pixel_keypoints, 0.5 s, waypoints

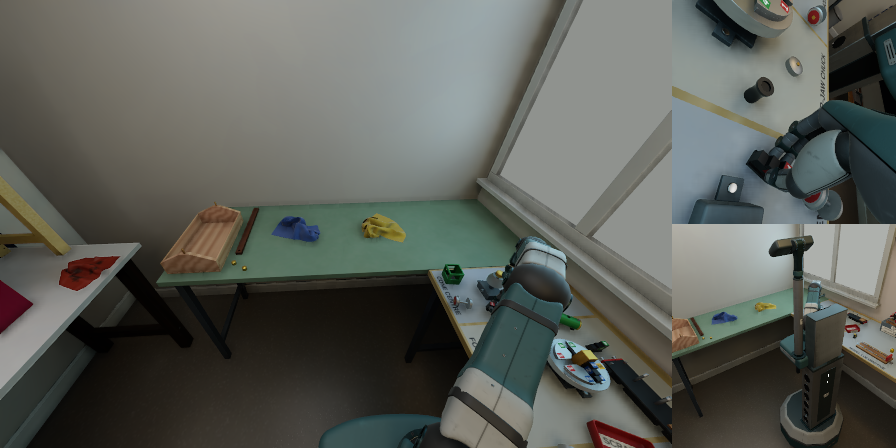R 563 289 796, -11 62 77, -40 69 -61, 9, tips 15 36 124, 24 59 125, 7 60 125. Base. Camera 744, 0 -80 -61

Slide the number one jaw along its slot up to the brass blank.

R682598495657615491657621500t502519493i498491497m499491496 B500500500
